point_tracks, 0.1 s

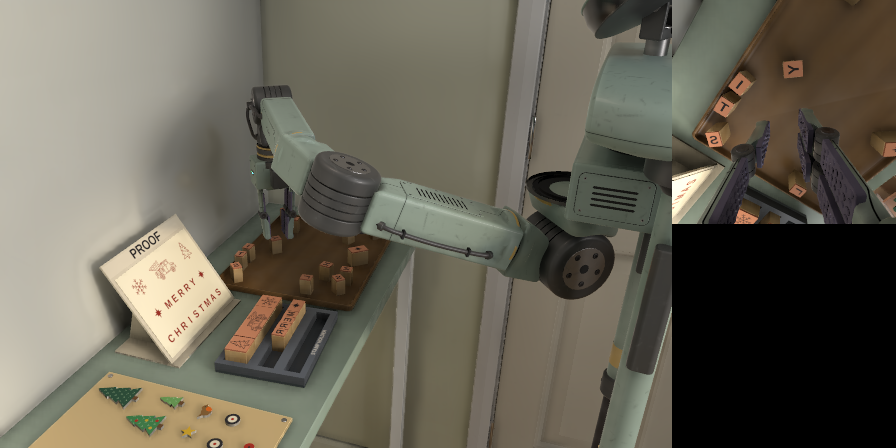R -116 7 1279, 0 91 42, 94 -14 31, 28. Base. Camera 633, 0 -91 -42
0: (273.6, 169.1, 1.229)
1: (264.1, 228.5, 1.271)
2: (287.8, 225.0, 1.286)
base: (0.000, 0.000, 0.000)

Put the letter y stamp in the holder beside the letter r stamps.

0: (273.4, 166.8, 1.261)
1: (264.2, 224.9, 1.303)
2: (286.8, 220.8, 1.321)
